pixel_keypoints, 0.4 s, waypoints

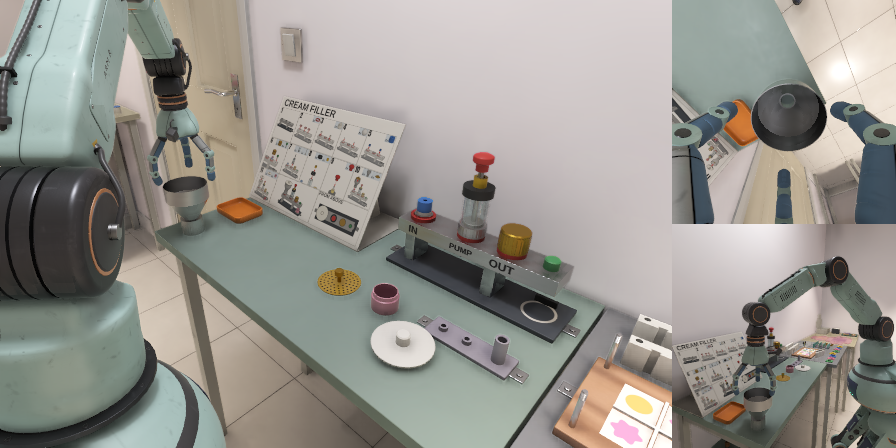R -350 -122 997, 1 88 48, -95 -14 27, 114, tips 0 -65 147, 57 33 146, -56 32 147. Base. Camera 519, 0 -88 -48

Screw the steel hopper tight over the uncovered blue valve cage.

R340356502375437501324426503t500499500i500500500m500500500 B500500500
